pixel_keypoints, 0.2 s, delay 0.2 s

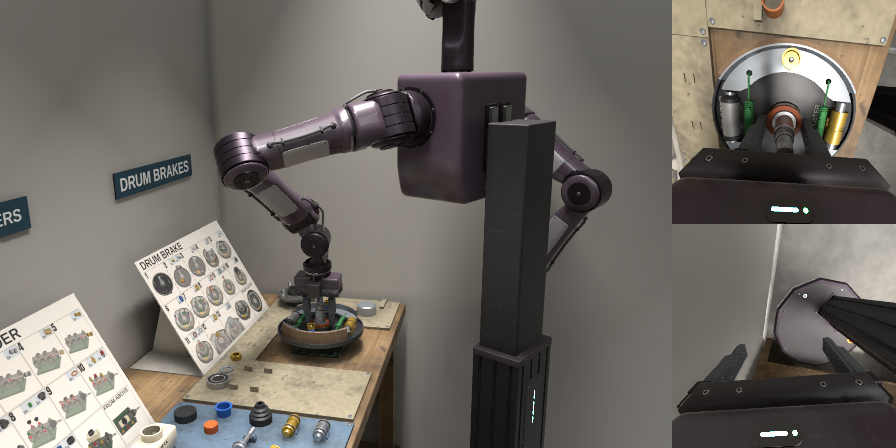R 462 390 1639, 3 97 24, 3 24 -97, 110. L -40 237 1475, 4 95 32, 97 4 -24, 49. Base. Camera 1502, -2 -97 -24

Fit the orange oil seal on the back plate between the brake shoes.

R666648500 L481575500500642499467638501 B500500500
